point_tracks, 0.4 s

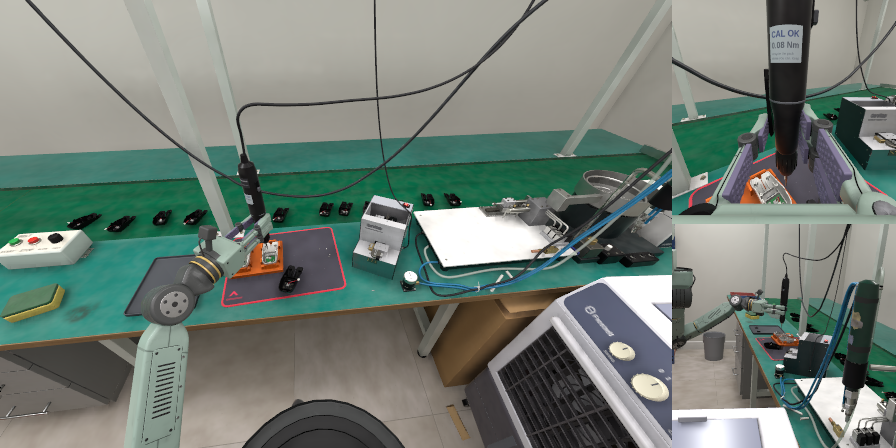R -190 -4 605, 43 -59 68, 90 28 -33, 32. Base. Camera 544, 0 -75 -66
0: (220.3, 254.8, 0.523)
1: (248.5, 218.4, 0.614)
2: (265.7, 224.3, 0.597)
base: (0.000, 0.000, 0.000)

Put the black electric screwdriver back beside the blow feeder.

0: (261.5, 245.2, 0.536)
1: (303.5, 218.2, 0.604)
2: (313.4, 227.5, 0.578)
